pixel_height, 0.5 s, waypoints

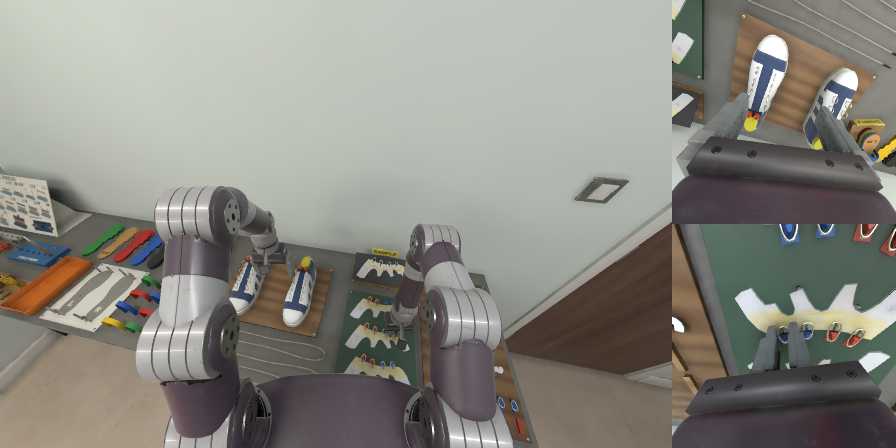R 215 868 323, 0 100 0, -100 0 -2, 17. L -203 636 434, 0 100 0, -100 0 2, 94. Base. Camera 886, 0 69 72, 100 0 0

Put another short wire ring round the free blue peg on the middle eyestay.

R393331018501501500508 L275270251 B500500500
